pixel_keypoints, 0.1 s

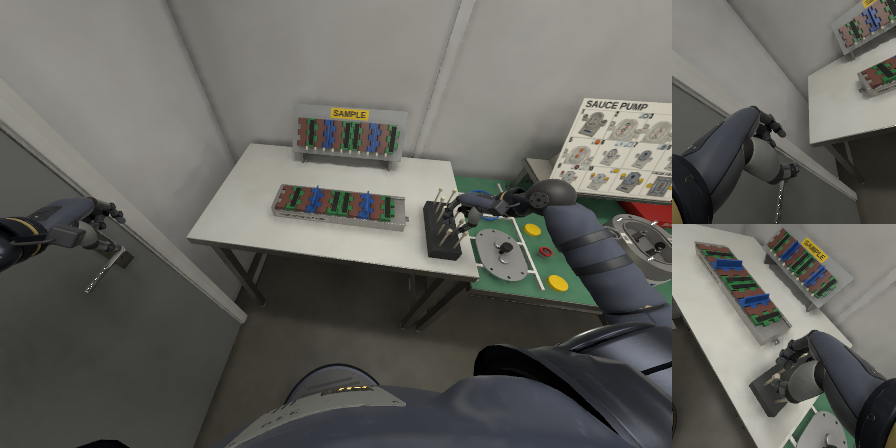R 332 3 639, -16 66 74, -36 -74 57, 22, tips 15 29 124, 24 65 126, 6 65 125, -10 40 66, -22 39 60. L -451 17 465, -5 39 92, 19 91 -38, 29, tips 15 -17 125, 15 -77 125, 6 -44 74, -10 -40 66, -22 -39 60. Base. Head -11 52. Camera 664, 0 -62 -79

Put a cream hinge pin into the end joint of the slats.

R643453504622511500610491507t500500500i500500500m500500500r500500501l500500500 L218470500279525503283497498t500500500i500500500m500500500r500500500l500500500 B500500500
